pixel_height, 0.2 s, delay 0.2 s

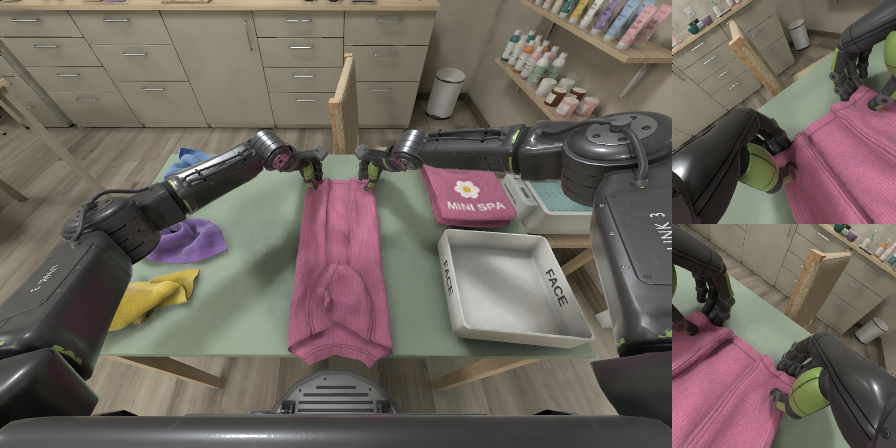R 84 505 546, -21 98 1, -18 -5 98, 27, tips 15 28 123, 21 68 125, 4 70 125, -13 66 122, -27 68 110. L -58 505 546, 22 98 1, -22 5 -97, 21, tips 16 -31 123, 21 -66 124, 4 -68 125, -12 -67 122, -28 -69 109. Base. Head 0 52. Camera 522, 0 79 62, 100 0 0

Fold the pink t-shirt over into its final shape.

R365183013500500500473t503532488i500482495m501489497r500497500l500497500 L315183012500500500479t502474490i499516496m500511497r500506500l501507500 B500500500
